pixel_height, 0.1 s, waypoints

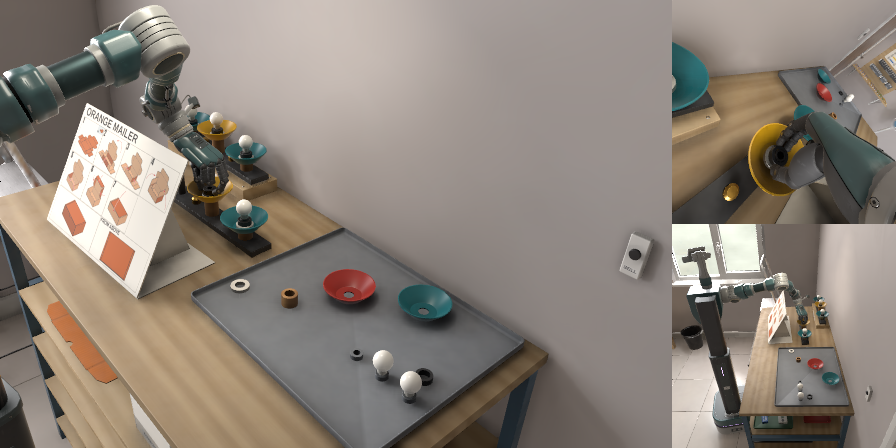R -279 692 1302, -1 100 0, 93 0 -38, 27, tips 15 24 125, 24 66 125, 6 66 125, -10 40 66, -22 39 60. Base. Camera 787, 2 52 86, 100 -3 0

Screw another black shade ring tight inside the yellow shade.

R210186095501542499482t502524493i499491497m500491496r500500497l501500497 B500500500
